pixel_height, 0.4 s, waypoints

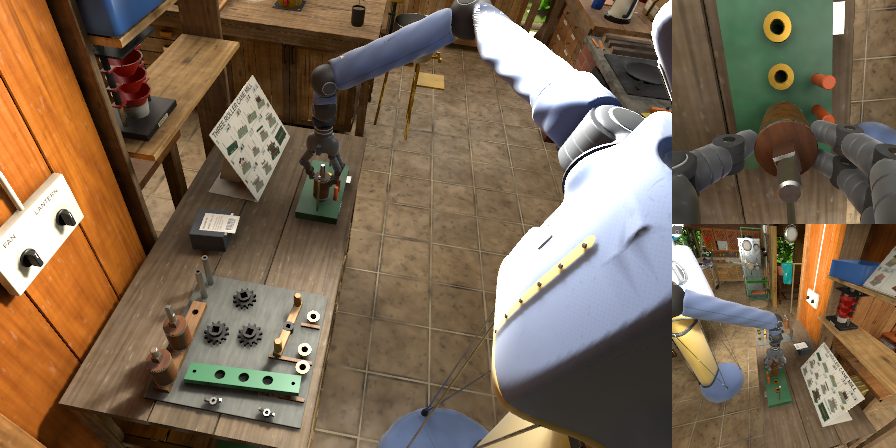R 21 980 1149, 2 100 -3, 95 -3 -30, 48, tips 0 -35 176, 15 34 178, -15 36 178. Base. Camera 1116, 5 73 69, 100 -7 0

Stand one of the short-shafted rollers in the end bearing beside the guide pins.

R321176131500500500486t500528490i500478494m500476494
